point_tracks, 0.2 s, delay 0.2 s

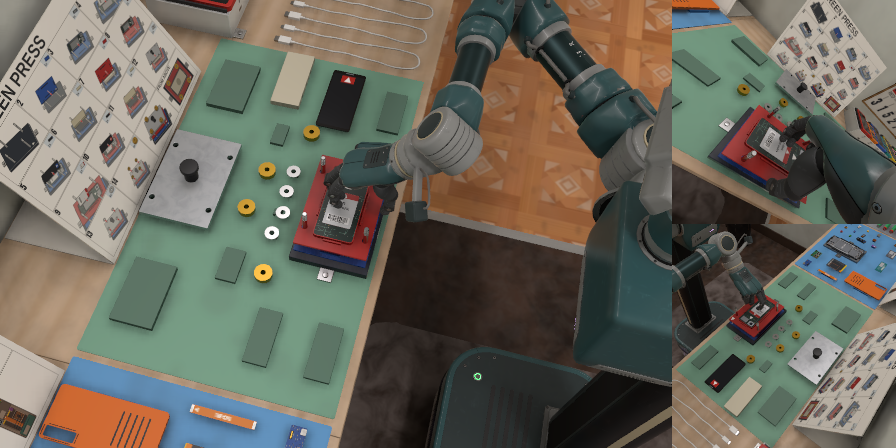R 41 -33 1138, -2 45 89, -97 -23 10, 58, tips 15 10 124, 23 84 125, 6 83 126, -10 40 66, -21 39 60. Base. Camera 1051, 2 -49 -87
0: (364.9, 162.0, 1.031)
1: (385.1, 207.8, 1.135)
2: (337.0, 196.5, 1.142)
3: (0.015, 0.010, 0.124)
4: (0.023, 0.084, 0.125)
5: (0.006, 0.083, 0.126)
6: (-0.010, 0.040, 0.066)
7: (-0.021, 0.039, 0.060)
base: (0.000, 0.000, 0.000)

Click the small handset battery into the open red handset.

0: (368.1, 161.7, 1.032)
1: (387.7, 210.2, 1.133)
2: (339.6, 198.8, 1.141)
5: (0.006, 0.083, 0.125)
